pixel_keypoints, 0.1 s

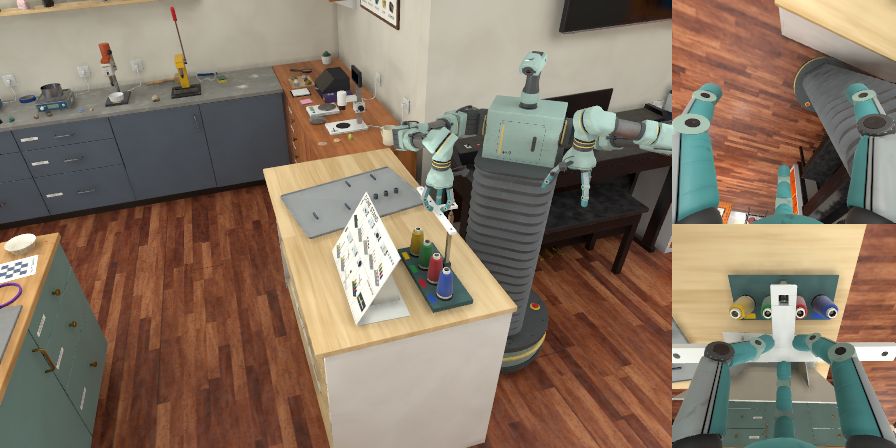R 345 -60 1650, 5 82 57, -27 56 -78, 27, tips 0 -21 145, 17 10 146, -20 12 146. L 769 -113 1583, 5 82 57, -90 -21 38, 142, tips 0 82 147, 71 -41 147, -71 -41 147. Base. Camera 1232, -5 -82 -57

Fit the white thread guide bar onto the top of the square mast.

R602426500600469497599476504t500507497i487496494m512495495 L742398500 B500500500
